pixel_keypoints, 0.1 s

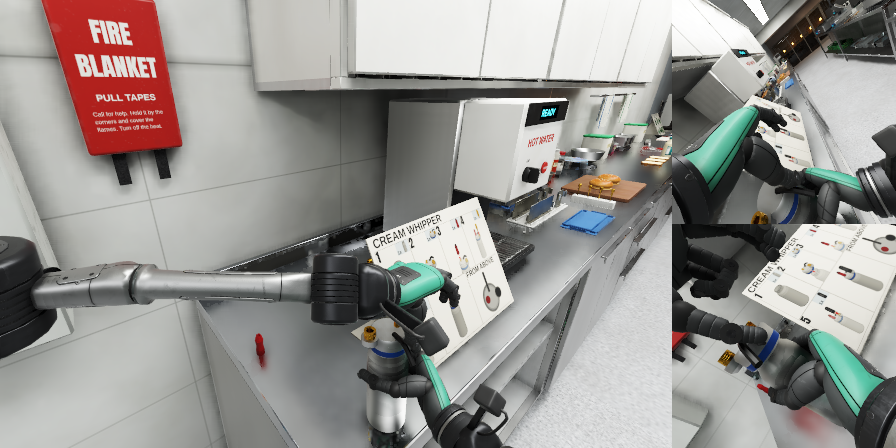R 61 231 536, -92 -12 38, 40 -37 84, 37, tips 16 14 123, 21 69 124, 4 64 125, -12 69 121, -27 79 109. L 146 146 480, 35 72 60, -67 64 -38, 78, tips 17 0 125, 24 -94 126, 6 -92 125, -10 -40 66, -21 -39 59. Base. Camera 536, -1 -92 -39

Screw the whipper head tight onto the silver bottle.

R609734500531715511538689488t502527495i499483497m500492497r500495499l500498500 L578542487576656485600599487t499481500i499508501m500508500r500500497l500500497 B500500500
